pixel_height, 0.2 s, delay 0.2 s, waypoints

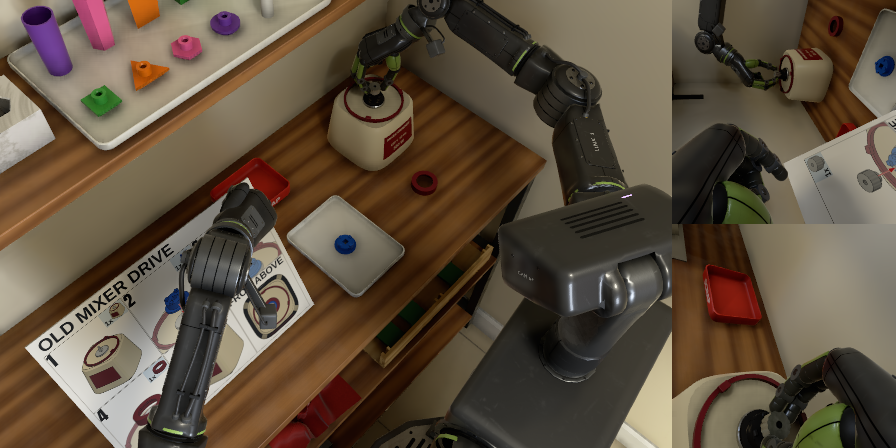R 95 976 982, -1 100 0, -100 -1 -9, 17, tips 16 31 124, 23 63 124, 7 63 125, -10 42 56, -22 42 51. L -145 839 552, -50 72 48, -69 0 -72, 31, tips 15 -15 124, 15 -78 125, 6 -44 74, -10 -40 66, -21 -39 60. Base. Camera 1144, 1 84 55, 100 -1 0

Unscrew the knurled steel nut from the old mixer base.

R374083171501475500485t500515495i499495498m500493497r500502499l500500500 L231222304500500500499t500499500i500500500m500500500r500501500l500500500 B500500500
